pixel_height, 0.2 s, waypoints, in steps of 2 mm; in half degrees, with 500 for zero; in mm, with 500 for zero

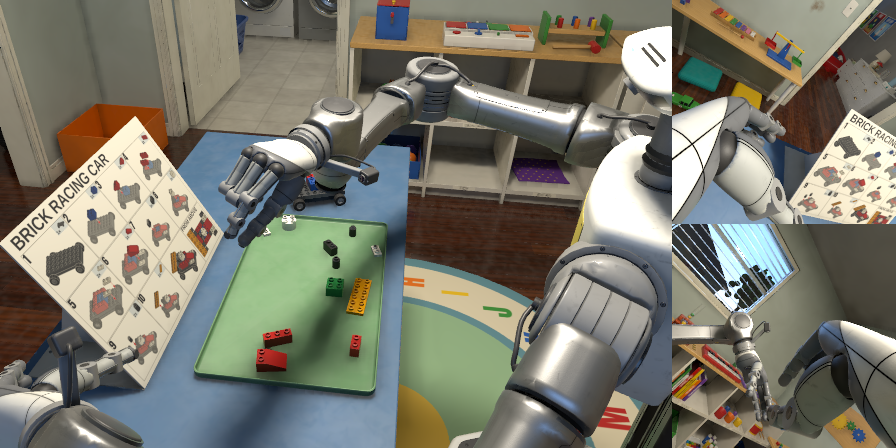R -108 392 557, -50 64 -58, -23 -74 -62, 14, tips 15 29 134, 16 72 136, 7 47 80, -11 43 71. L -275 464 408, 2 40 92, 96 -26 9, 104, tips 9 10 133, 25 -112 135, 6 -113 135, -11 -113 131. Camera 1459, 1 56 83, 100 -2 0

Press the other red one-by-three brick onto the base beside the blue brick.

R232243529510523500499t500500500i500499500m500500500r500500500 L070363498500500500500
